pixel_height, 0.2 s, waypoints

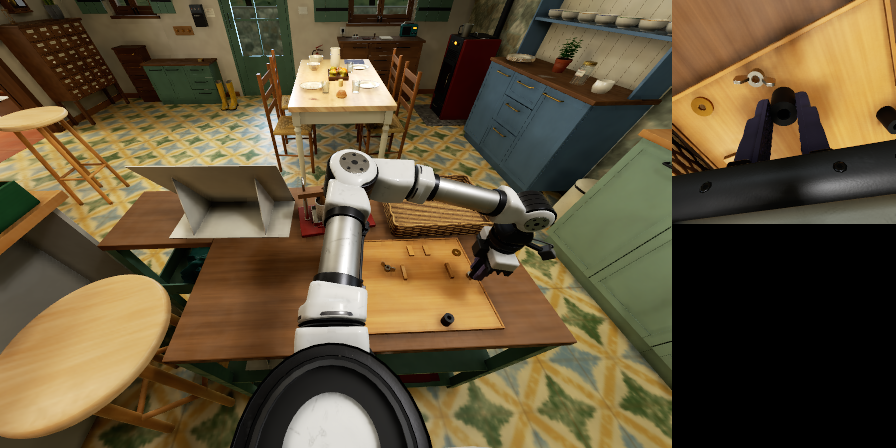R 382 530 321, 0 100 0, -18 0 -98, 22. Base. Camera 609, 0 73 68, 100 0 0

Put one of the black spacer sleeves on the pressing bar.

R464251117500509500478 B500500500
